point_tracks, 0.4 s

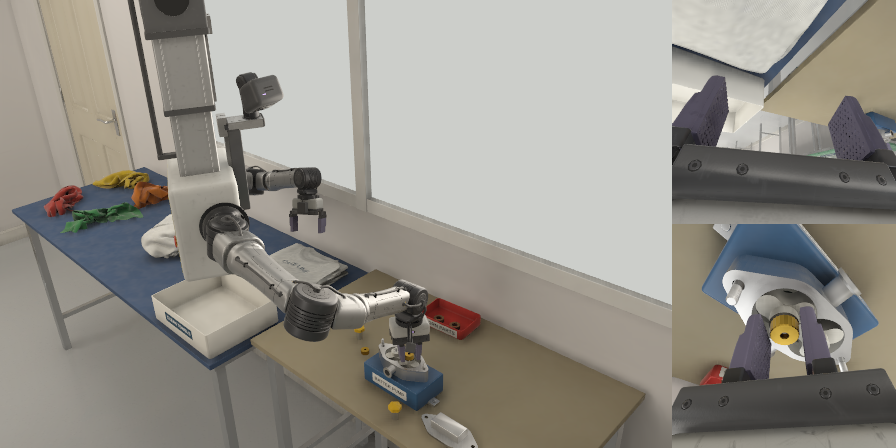R 191 336 1664, 6 89 45, -99 10 -8, 30. L -96 16 2185, 0 99 12, 91 5 -42, 94. Base. Camera 1173, -6 -89 -45
0: (408.0, 313.9, 1.611)
1: (417.7, 351.0, 1.666)
2: (398.9, 353.3, 1.662)
10: (306.6, 192.6, 2.171)
11: (321.8, 228.5, 2.161)
12: (292.2, 226.8, 2.208)
base: (0.000, 0.000, 0.000)

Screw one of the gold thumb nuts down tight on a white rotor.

0: (407.9, 313.9, 1.611)
1: (413.7, 350.2, 1.670)
2: (402.7, 354.0, 1.659)
10: (306.6, 192.6, 2.170)
11: (321.8, 228.5, 2.161)
12: (292.1, 226.9, 2.208)
